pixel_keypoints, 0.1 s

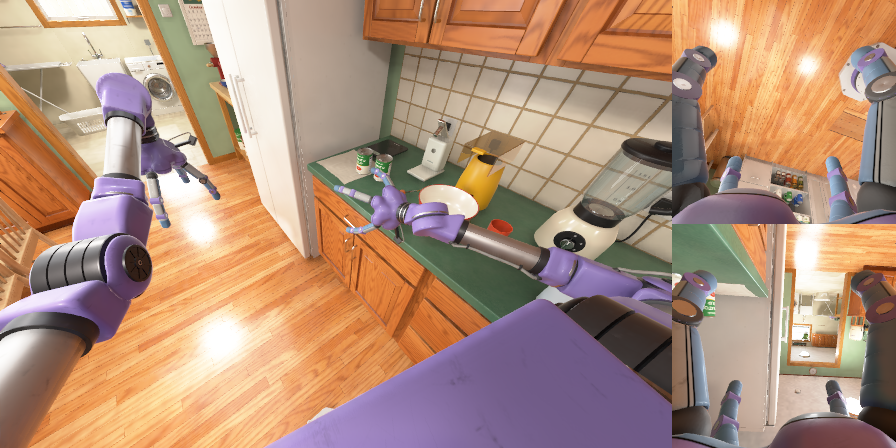R 91 -80 771, -53 -26 80, -75 -28 -59, 195, tips 0 -110 179, 110 0 179, 0 109 179, -109 0 179. L -482 -78 677, -6 74 67, 97 -11 21, 195, tips 0 110 179, 110 0 179, 0 -110 179, -110 0 179. Camera 791, 0 -71 -70

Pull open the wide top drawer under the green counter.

R546482495543484495499452502t500500500i500500500m500500500r500500500 L322405499
